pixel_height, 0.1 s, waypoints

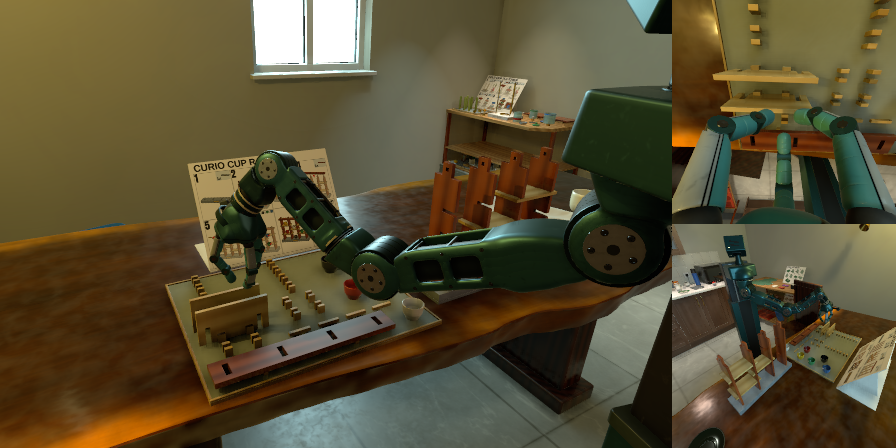R -182 464 805, -3 100 3, 100 3 1, 28, tips 0 -22 152, 19 11 153, -19 11 152. Base. Camera 605, 1 39 92, 100 -2 0

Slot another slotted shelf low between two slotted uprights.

R229277144497503497501t500501500i500500500m500500500 B501500499
